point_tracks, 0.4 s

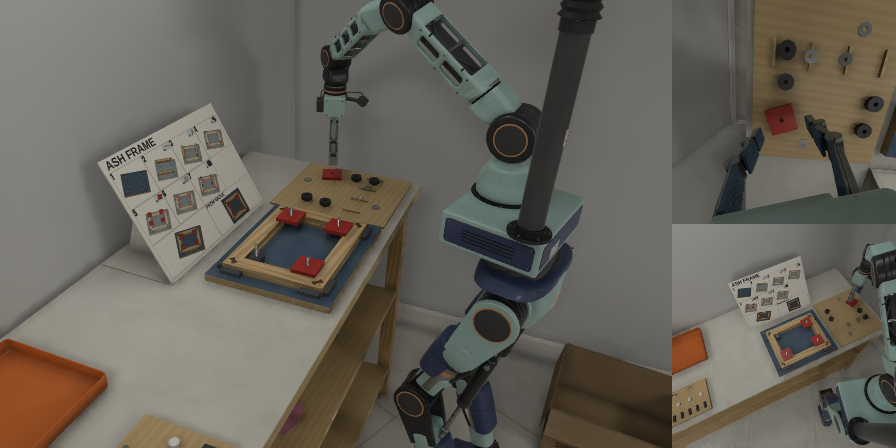R -8 -209 1739, -3 87 50, -1 50 -87, 72. Base. Camera 772, 4 -86 -50
0: (333.5, 112.7, 1.679)
1: (332.7, 145.7, 1.779)
2: (332.1, 158.2, 1.699)
base: (0.000, 0.000, 0.000)

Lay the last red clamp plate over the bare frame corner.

0: (333.4, 121.4, 1.698)
1: (332.3, 153.2, 1.799)
2: (332.0, 166.2, 1.720)
